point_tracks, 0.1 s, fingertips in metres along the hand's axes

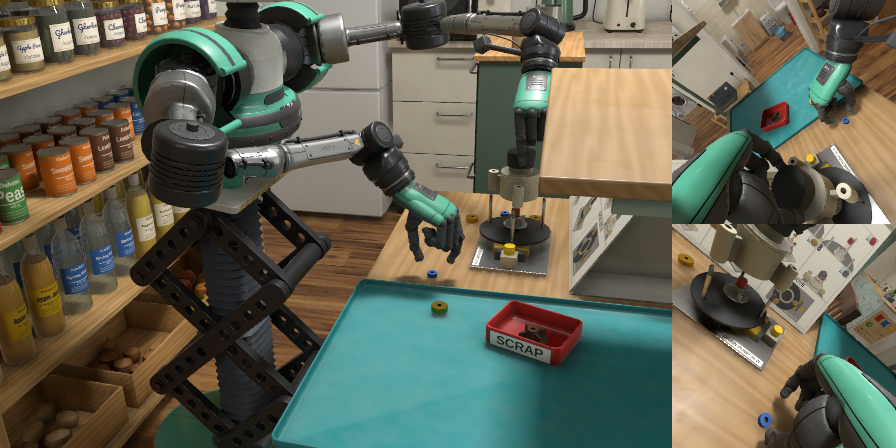R 167 52 1172, 5 92 38, 95 7 -30, 23, tips 14 20 124, 15 73 125, 7 43 74, -10 40 66, -22 39 59. L 325 -124 1207, 4 92 40, 28 -40 87, 27, tips 15 -18 124, 15 -75 125, 6 -45 63, -10 -43 56, -22 -42 51. Base. Camera 558, -5 -92 -39
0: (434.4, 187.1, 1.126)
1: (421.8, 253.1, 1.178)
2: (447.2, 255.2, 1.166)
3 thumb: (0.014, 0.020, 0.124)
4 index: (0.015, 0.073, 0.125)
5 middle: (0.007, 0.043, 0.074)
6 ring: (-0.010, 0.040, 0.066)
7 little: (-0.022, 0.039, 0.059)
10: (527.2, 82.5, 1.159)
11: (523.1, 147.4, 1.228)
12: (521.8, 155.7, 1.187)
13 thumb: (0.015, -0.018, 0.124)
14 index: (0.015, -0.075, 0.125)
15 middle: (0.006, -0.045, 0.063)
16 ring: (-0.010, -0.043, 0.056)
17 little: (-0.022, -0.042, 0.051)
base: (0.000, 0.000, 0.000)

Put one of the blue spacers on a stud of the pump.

0: (433.9, 188.2, 1.126)
1: (421.2, 254.2, 1.179)
2: (446.5, 256.3, 1.166)
3 thumb: (0.015, 0.020, 0.124)
4 index: (0.015, 0.072, 0.125)
5 middle: (0.007, 0.043, 0.073)
10: (527.6, 82.3, 1.160)
11: (523.2, 148.4, 1.222)
12: (522.4, 154.1, 1.193)
13 thumb: (0.017, -0.044, 0.118)
14 index: (0.018, -0.050, 0.119)
16 ring: (-0.010, -0.043, 0.055)
17 little: (-0.021, -0.041, 0.051)
